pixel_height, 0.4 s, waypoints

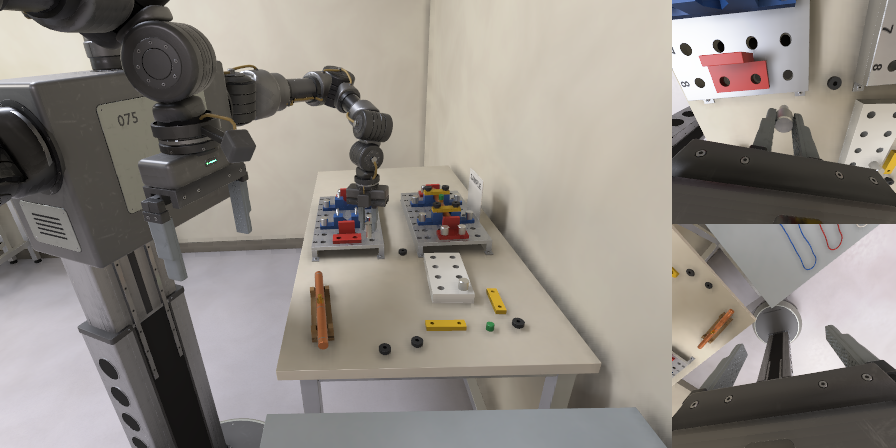R -165 221 421, 0 100 0, -42 0 -91, 110. L 65 499 1013, 1 100 0, 94 -1 -33, 23. Camera 611, -3 43 90, 100 6 0

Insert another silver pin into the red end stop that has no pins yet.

R212243389500500500500 L354223097500492501477
